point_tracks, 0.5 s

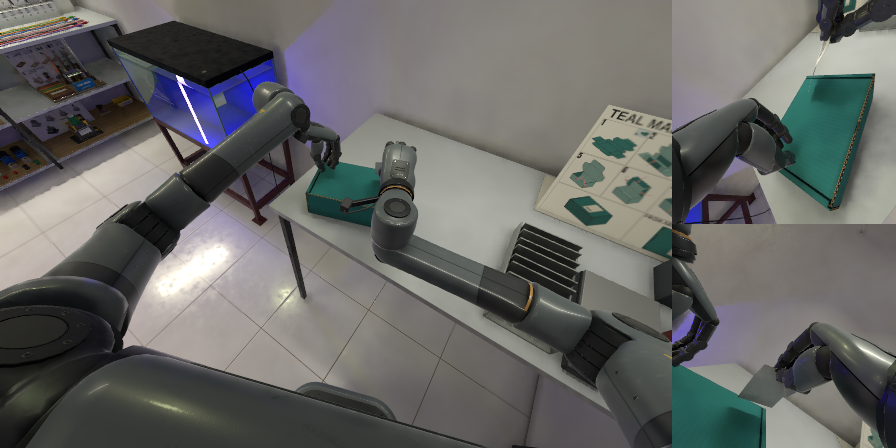R 125 -145 611, 11 -19 97, 20 -96 -21, 0, tips 16 43 122, 24 52 124, 6 55 123, -12 46 118. L -25 -162 713, 5 67 74, -80 47 -37, 12, tips 17 -32 124, 25 -61 125, 6 -61 125, -14 -61 121. Base. Camera 1380, 0 -61 -79
0: (393.5, 159.3, 0.495)
1: (386.9, 165.8, 0.614)
2: (389.0, 157.3, 0.609)
3: (0.016, 0.043, 0.122)
4: (0.024, 0.052, 0.124)
5: (0.006, 0.055, 0.123)
6: (-0.012, 0.046, 0.118)
10: (322.2, 122.3, 0.624)
11: (321.0, 166.3, 0.707)
12: (330.5, 161.8, 0.719)
13: (0.017, -0.032, 0.124)
14: (0.025, -0.061, 0.125)
15: (0.006, -0.061, 0.125)
16: (-0.014, -0.061, 0.121)
base: (0.000, 0.000, 0.000)

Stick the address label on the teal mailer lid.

0: (354.2, 153.9, 0.526)
1: (361.4, 158.7, 0.642)
2: (363.0, 150.5, 0.636)
3: (0.023, 0.073, 0.106)
4: (0.022, 0.030, 0.112)
5: (0.006, 0.044, 0.117)
6: (-0.013, 0.045, 0.118)
10: (322.2, 122.4, 0.625)
11: (321.1, 166.4, 0.708)
12: (330.5, 162.0, 0.720)
15: (0.006, -0.061, 0.124)
